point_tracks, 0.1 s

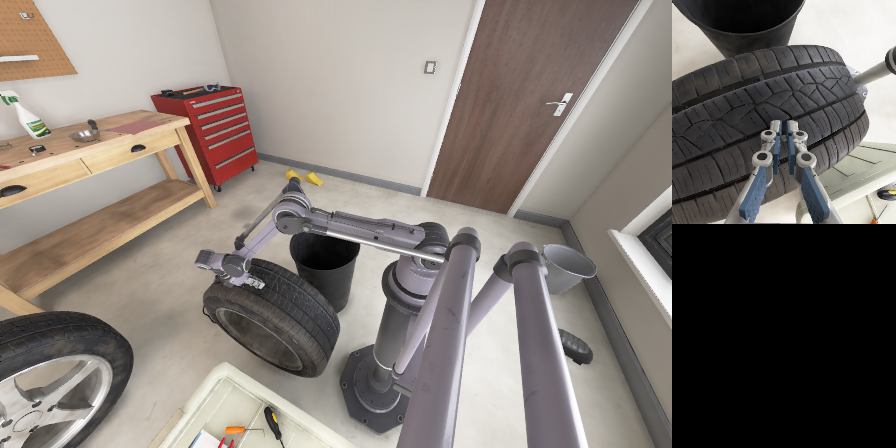R -294 225 851, 39 51 77, 68 40 -61, 6. Camera 1396, 0 -76 -64
0: (234.2, 271.6, 0.759)
1: (256.0, 280.5, 0.859)
2: (259.2, 284.3, 0.843)

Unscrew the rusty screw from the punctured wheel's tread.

0: (235.0, 273.0, 0.766)
1: (256.3, 282.0, 0.865)
2: (258.8, 285.0, 0.853)
